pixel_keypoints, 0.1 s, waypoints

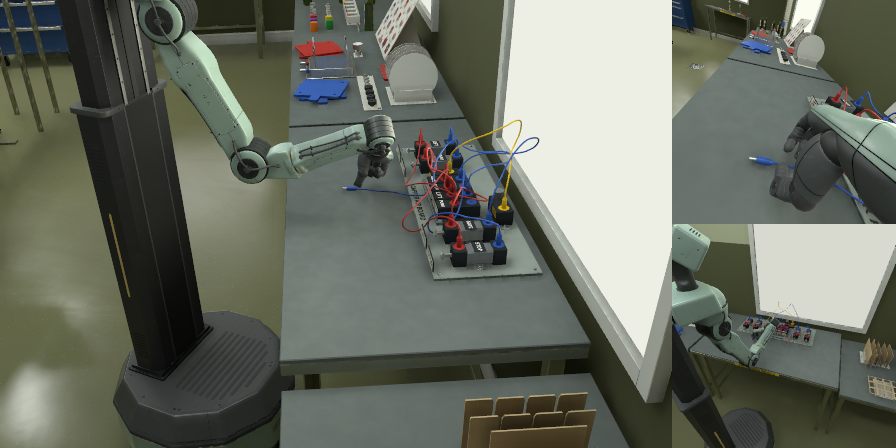R 73 -119 1912, -27 76 59, 36 -48 80, 10, tips 22 36 128, 23 78 131, 8 52 90, -13 49 80. Base. Camera 906, -4 -86 -51

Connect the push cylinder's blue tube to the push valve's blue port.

R529393511516450510520441513t499499500i500500500m500500500r500500500 B500500500
